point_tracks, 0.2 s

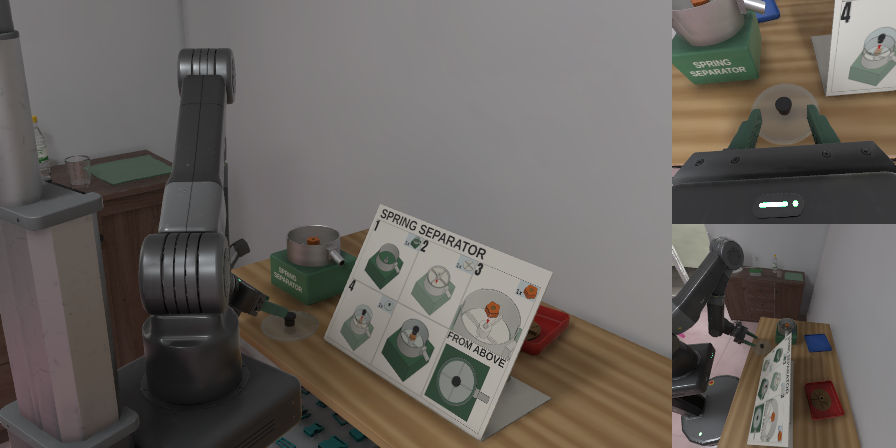R -131 167 1493, 64 34 69, 63 29 -72, 58. Base. Camera 777, 0 -93 -37
0: (227.5, 288.3, 1.411)
1: (260.4, 297.6, 1.522)
2: (281.8, 311.7, 1.465)
base: (0.000, 0.000, 0.000)

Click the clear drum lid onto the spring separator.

0: (230.3, 290.7, 1.418)
1: (262.9, 299.7, 1.529)
2: (284.3, 313.8, 1.472)
